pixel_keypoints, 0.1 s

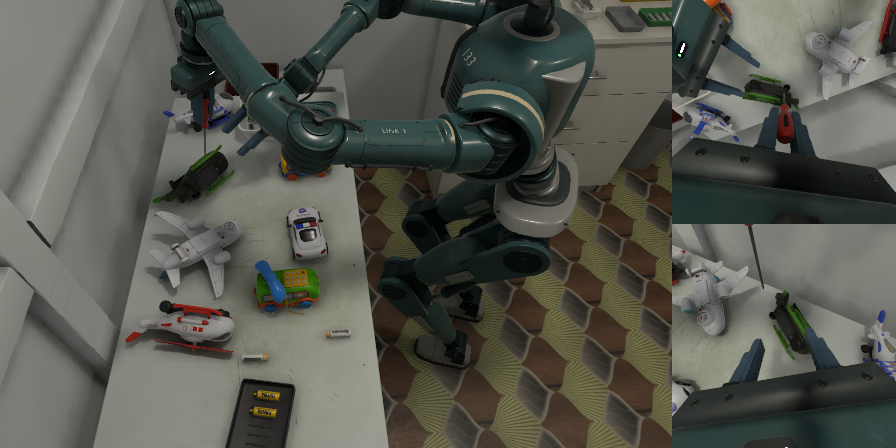R -231 -194 1074, -74 61 30, -56 -80 24, 58. L -267 -221 940, -18 63 76, -52 60 -61, 17. Base. Camera 1614, 0 -62 -79

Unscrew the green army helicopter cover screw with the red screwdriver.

R436321499408393499391355499 L365257499362340502372331496 B499501501
